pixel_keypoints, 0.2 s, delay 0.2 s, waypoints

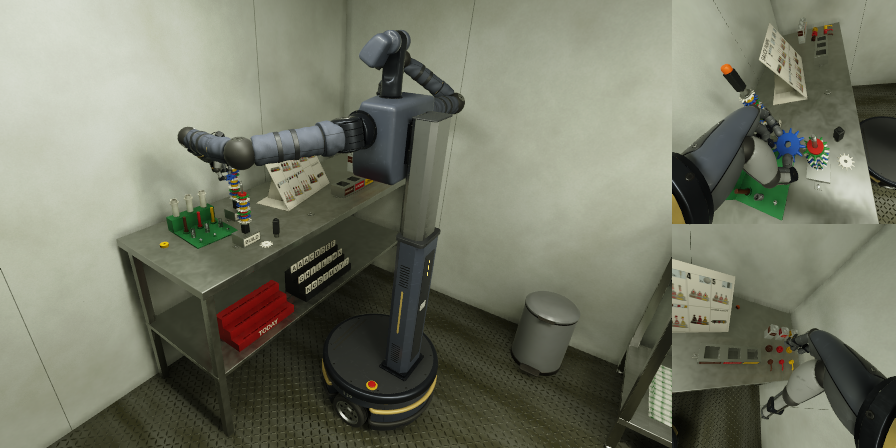R 225 -571 1844, -2 89 46, -38 -43 82, 96, tips 15 -12 123, 21 106 124, 4 106 125, -13 107 122, -28 104 102. L -412 -174 1501, 30 87 39, -14 45 -88, 19, tips 18 -23 107, 17 -69 108, 6 -44 67, -10 -41 60, -22 -41 55. Base. Camera 1613, 2 -89 -46

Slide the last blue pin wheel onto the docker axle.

R549277500t500500500 L385387499396433502399429496t499497499i500503499m500500499r500500500l501500500 B500500501
